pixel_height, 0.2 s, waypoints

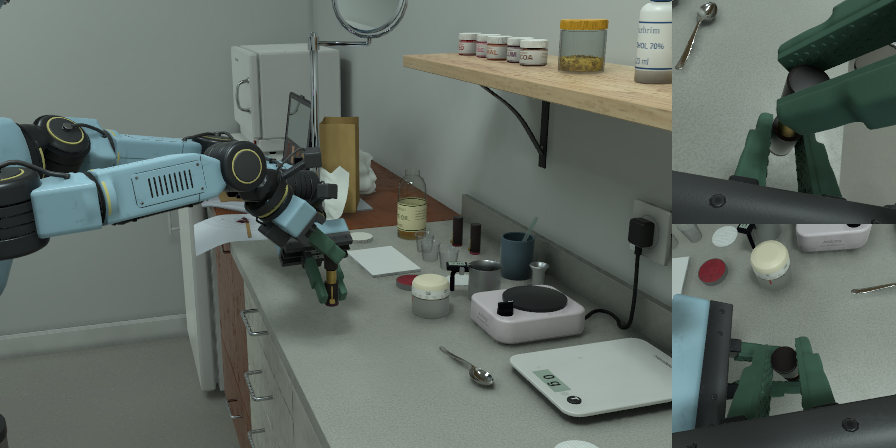R -14 372 1104, 62 71 34, 48 0 -88, 21. L -14 439 1104, 29 59 -75, -93 0 -36, 20. Camera 517, 0 29 96, 100 2 0

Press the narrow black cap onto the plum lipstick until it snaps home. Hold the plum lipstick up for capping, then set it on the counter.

R330251143500500500481 L331291078500500500480
